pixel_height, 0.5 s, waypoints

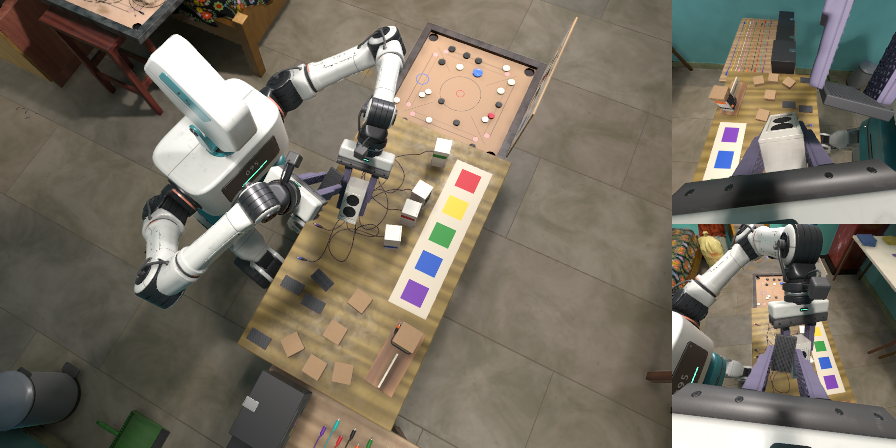R -85 964 426, 42 77 48, 74 1 -67, 37. L -36 1086 415, -28 79 -55, -94 -12 32, 49. Base. Camera 1416, -7 95 32, 100 7 0

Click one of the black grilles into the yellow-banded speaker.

R336172451501496496490 L345179391479534499490 B500500500
